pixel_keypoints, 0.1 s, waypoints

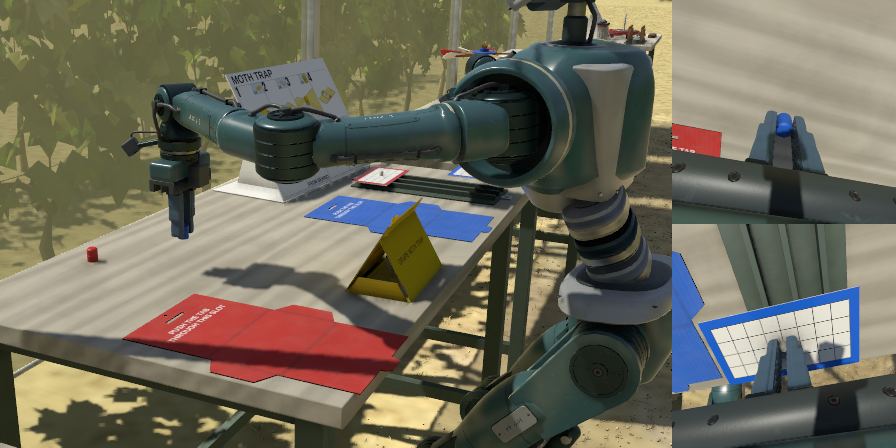R 313 -136 1850, -1 95 30, 40 -27 88, 8. L -256 6 1382, -3 95 31, 40 -27 88, 17. Base. Camera 503, 2 -95 -30

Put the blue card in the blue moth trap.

R631324485627406487629403484 L377387515382488509375494520 B500500500
